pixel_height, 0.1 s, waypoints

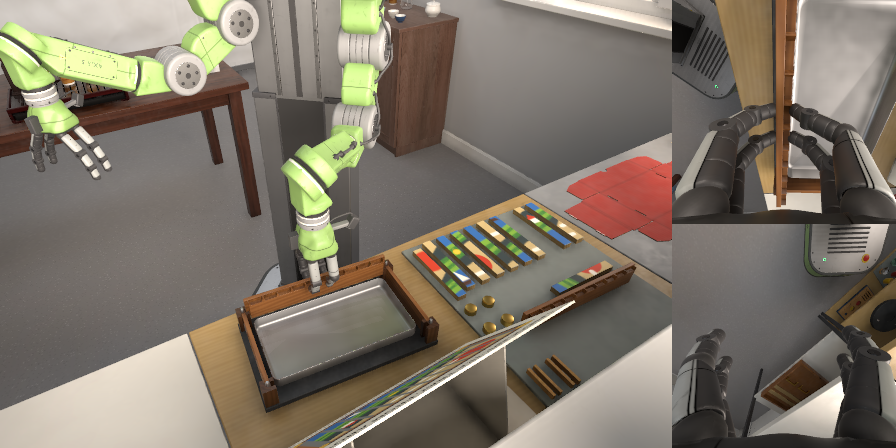R -598 486 860, 0 100 0, 96 0 -28, 126, tips 18 -74 147, 18 74 147, -18 74 147, -18 -74 147. L -57 640 643, 0 100 1, 39 0 -92, 10, tips 18 12 146, 18 -14 145, -18 -14 145, -18 12 146. Base. Camera 721, -2 61 79, 100 3 0

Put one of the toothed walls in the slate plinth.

R072165235 L318283070500500500490t500485493i500523488m500522489r500478489 B500501500
